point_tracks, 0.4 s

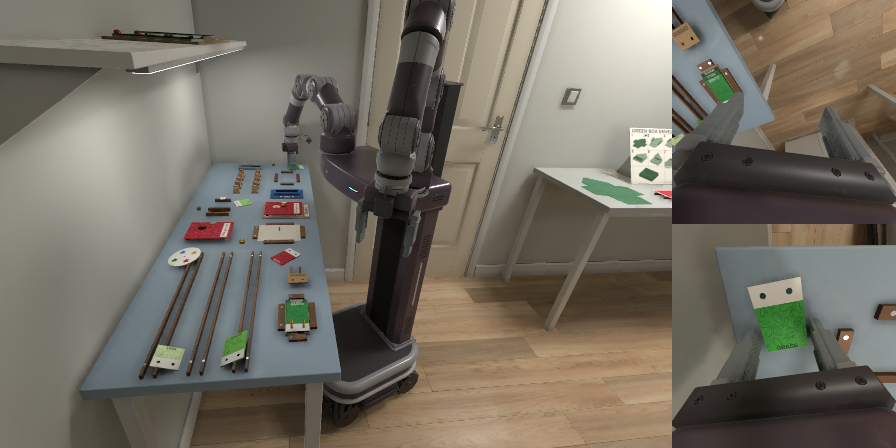R -226 -297 1718, -5 88 48, 30 47 -83, 62. L 100 38 707, -6 88 47, 89 26 -37, 94. Base. Camera 586, 6 -88 -48
0: (290.4, 141.4, 1.661)
1: (289.3, 162.1, 1.753)
2: (292.3, 167.4, 1.684)
10: (390.4, 188.2, 0.650)
11: (408.9, 249.1, 0.686)
12: (357.5, 233.8, 0.728)
base: (0.000, 0.000, 0.000)

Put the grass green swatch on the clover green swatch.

0: (290.5, 141.6, 1.662)
1: (289.6, 162.8, 1.746)
2: (292.0, 167.0, 1.692)
10: (390.4, 188.1, 0.650)
11: (408.8, 249.0, 0.686)
12: (357.5, 233.7, 0.728)
